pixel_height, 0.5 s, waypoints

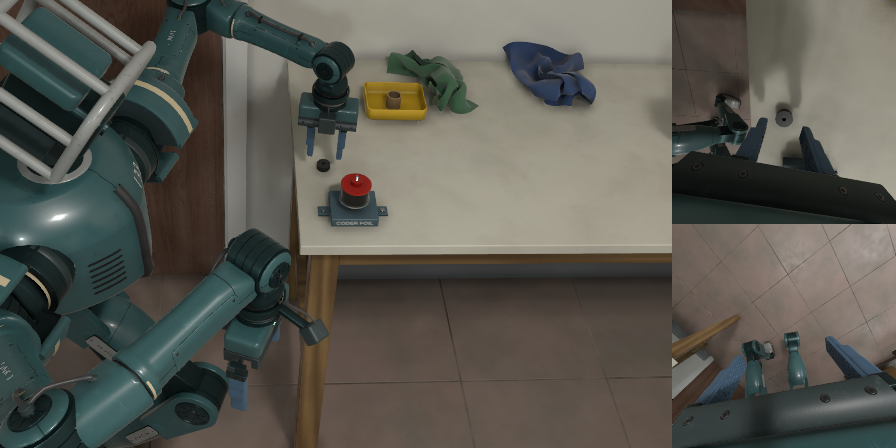R -30 997 720, 0 100 0, -30 0 -95, 110. L 68 1154 1357, -1 100 0, 100 1 -8, 46. Base. Camera 1205, 5 71 71, 100 -8 0

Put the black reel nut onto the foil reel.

L323162015500500500494 B500500500
